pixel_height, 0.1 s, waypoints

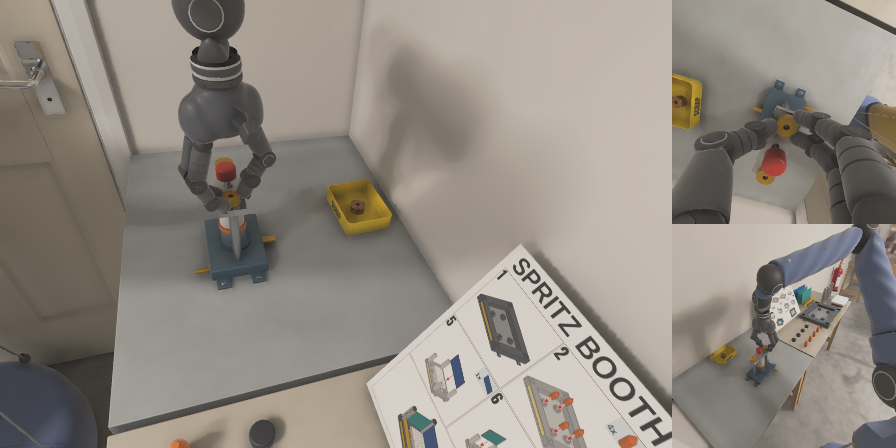R -127 403 492, 1 100 0, -82 1 -57, 16, tips 0 -19 175, 15 20 177, -15 19 177. Base. Camera 578, 6 68 73, 100 -8 0

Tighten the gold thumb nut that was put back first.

R231190177499508500486t500536479i500469486m500470486 B500500500
